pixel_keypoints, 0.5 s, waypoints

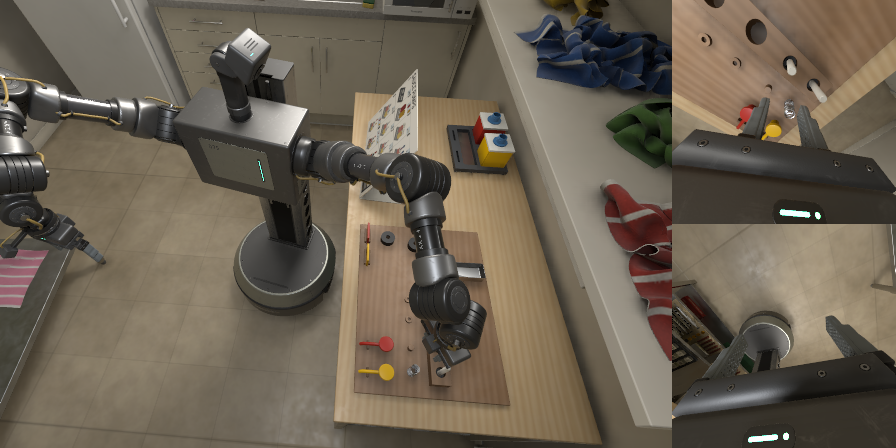R -696 73 884, -2 55 84, -96 -25 14, 110. L 234 298 790, -2 54 84, 38 78 -49, 40. Base. Camera 949, 2 -55 -84

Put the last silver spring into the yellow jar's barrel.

R212503500 L593697516587729513574693513
